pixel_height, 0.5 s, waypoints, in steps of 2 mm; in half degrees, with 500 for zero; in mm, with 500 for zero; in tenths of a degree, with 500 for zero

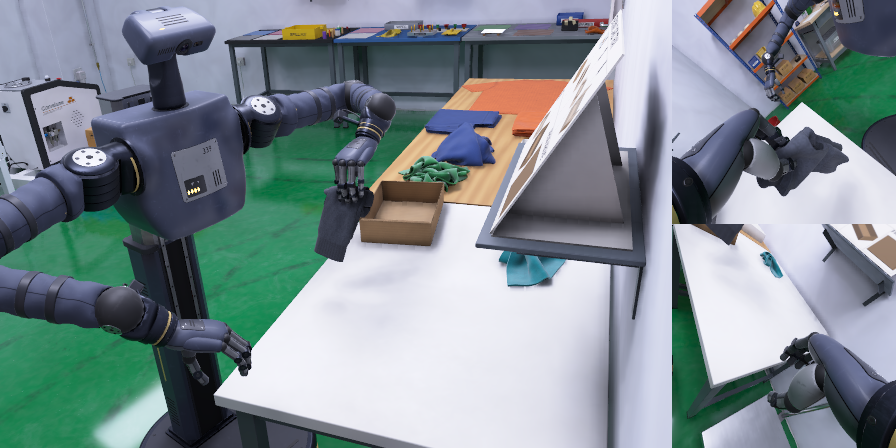R -252 668 853, 16 98 6, 93 -17 33, 52, tips 15 13 125, 21 80 125, 4 80 125, -13 81 122, -27 83 109. L -19 528 1275, -13 97 -20, 55 24 80, 9, tips 15 -28 125, 21 -52 126, 4 -50 127, -13 -48 122, -28 -49 109. Base. Camera 1575, -3 42 91, 100 8 0

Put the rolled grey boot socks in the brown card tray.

R222369454500500500499t500500500i500500500m500500500r500500500l500500500 L344194524500500500491t501483495i499508497m501507497r500500500l501500500 B508501664
